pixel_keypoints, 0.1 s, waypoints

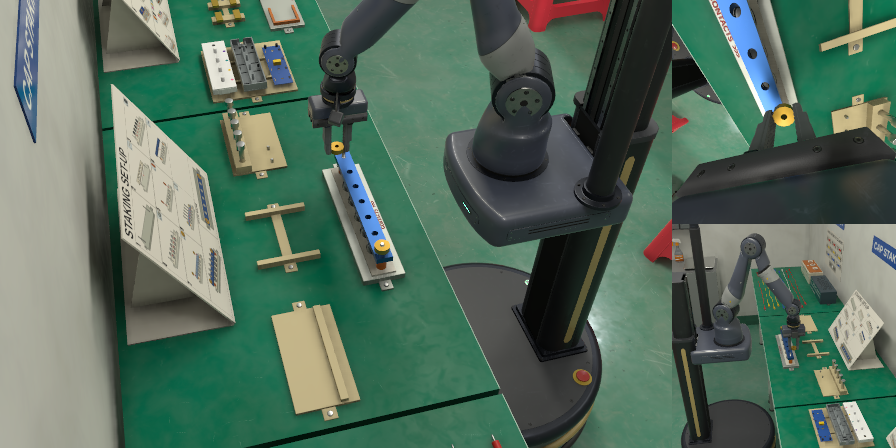R 1 -160 1599, -2 70 71, -97 16 -18, 27. Base. Camera 1925, 0 -71 -71

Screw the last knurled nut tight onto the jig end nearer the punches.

R502311501506380500496382503 B500499501
